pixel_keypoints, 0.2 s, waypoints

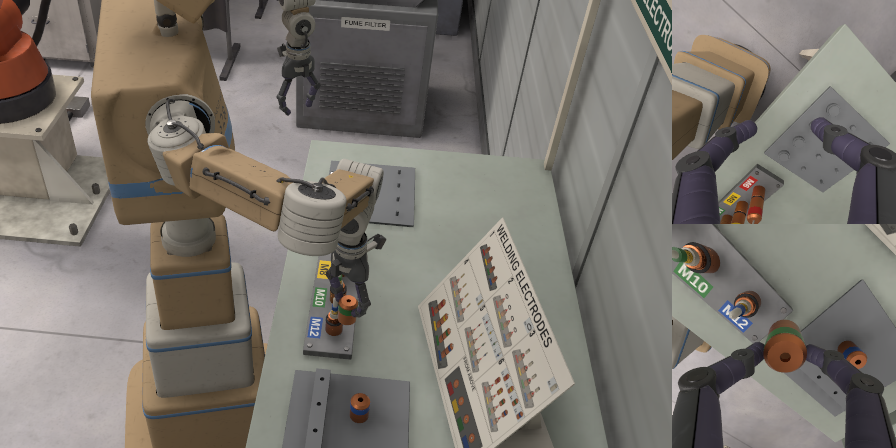R 23 158 1452, -3 75 66, 62 53 -58, 31, tips 0 -23 146, 0 25 146. L -98 -306 1893, -4 75 66, 79 -38 48, 49, tips 0 33 146, 0 -33 147. Base. Camera 1245, 4 -75 -66

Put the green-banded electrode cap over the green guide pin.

R509500533499559527514570537t500517494i500474490 L462260500473316500450329498t500500500i500500500 B500500500
